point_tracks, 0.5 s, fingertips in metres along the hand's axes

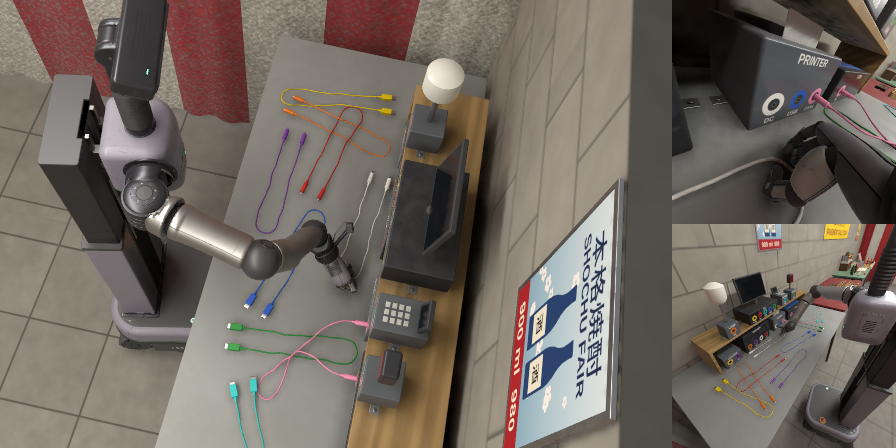R 49 152 1941, 41 27 87, 25 89 -39, 10, tips 15 23 90, 15 55 91, 5 37 62, -8 33 56. Base. Camera 1816, 7 -42 -91
0: (334.9, 268.9, 1.836)
1: (351.5, 273.2, 1.947)
2: (354.3, 283.2, 1.935)
3 thumb: (0.015, 0.023, 0.090)
4 index: (0.015, 0.055, 0.091)
5 middle: (0.005, 0.037, 0.062)
6 ring: (-0.008, 0.033, 0.056)
base: (0.000, 0.000, 0.000)

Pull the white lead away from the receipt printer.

0: (335.1, 269.4, 1.838)
1: (351.9, 275.0, 1.947)
2: (354.0, 282.4, 1.938)
3 thumb: (0.015, 0.027, 0.090)
4 index: (0.015, 0.047, 0.092)
5 middle: (0.005, 0.037, 0.063)
6 ring: (-0.008, 0.034, 0.056)
